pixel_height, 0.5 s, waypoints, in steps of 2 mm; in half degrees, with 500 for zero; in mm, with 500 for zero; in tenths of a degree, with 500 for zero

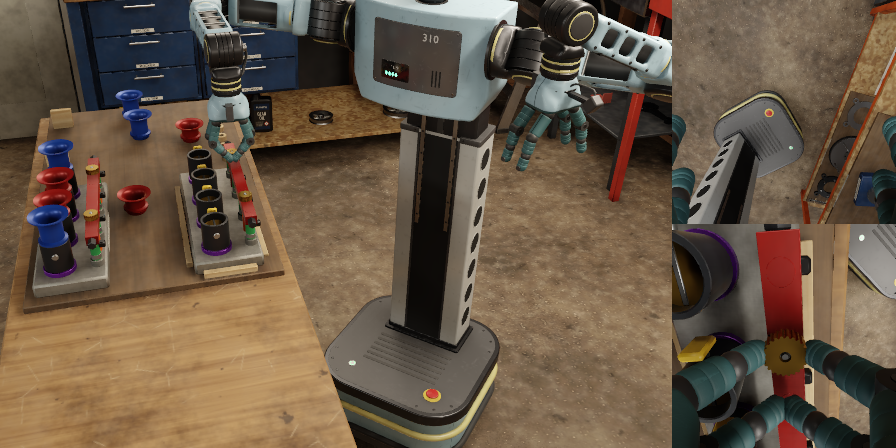R -213 721 1392, 1 100 -7, 98 0 19, 17, tips 19 -16 131, 19 18 131, -19 5 127, -19 -5 127. L 353 569 1119, 0 100 0, -87 0 -50, 112, tips 19 66 131, 19 -66 131, -19 -66 131, -19 66 131. Base. Camera 1702, 0 54 84, 100 -1 0

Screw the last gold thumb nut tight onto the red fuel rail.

R223151491500640500502t500498500i500502500m500502500r500498500 L544149566
